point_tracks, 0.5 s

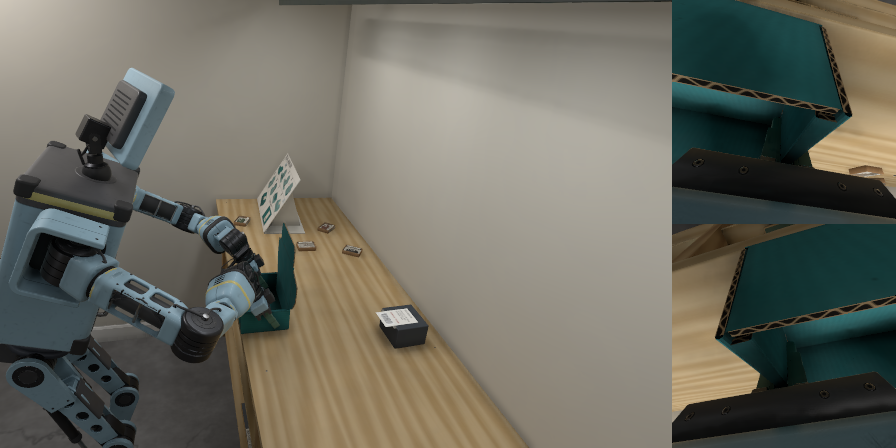R -194 310 1400, 43 76 49, -29 -40 87, 9. L -258 216 1594, 41 75 52, -28 -44 85, 9. Base. Camera 1754, 10 -91 -41
0: (253.9, 295.4, 1.340)
1: (274.3, 324.0, 1.387)
2: (272.8, 318.5, 1.412)
10: (245.8, 259.5, 1.531)
11: (262.5, 280.9, 1.606)
12: (263.6, 285.4, 1.581)
base: (0.000, 0.000, 0.000)

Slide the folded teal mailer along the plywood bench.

0: (261.3, 298.0, 1.334)
1: (282.4, 328.7, 1.370)
2: (279.1, 319.4, 1.414)
10: (250.6, 262.5, 1.520)
11: (266.5, 281.9, 1.605)
12: (268.9, 289.4, 1.566)
